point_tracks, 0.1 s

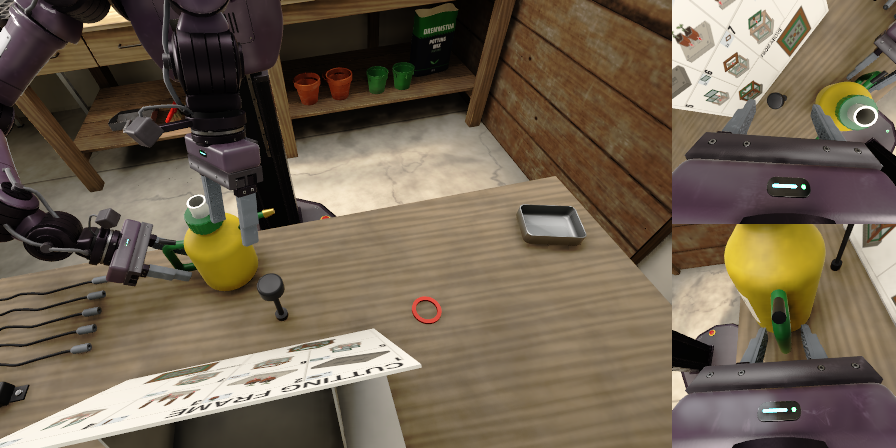R -292 76 681, 82 27 50, 15 75 -64, 48. L -145 0 492, 0 88 47, -69 -34 64, 80. Base. Camera 1375, -6 -64 -76
0: (114.8, 247.5, 0.620)
1: (187.2, 248.2, 0.703)
2: (182.7, 276.9, 0.659)
10: (218.7, 137.8, 0.436)
11: (214.9, 211.7, 0.524)
12: (250.7, 236.0, 0.460)
base: (0.000, 0.000, 0.000)

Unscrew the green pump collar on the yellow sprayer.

0: (115.3, 247.7, 0.621)
1: (186.3, 255.9, 0.691)
2: (184.4, 268.7, 0.672)
10: (203.0, 131.3, 0.437)
11: (217.0, 197.9, 0.541)
12: (225.3, 231.7, 0.463)
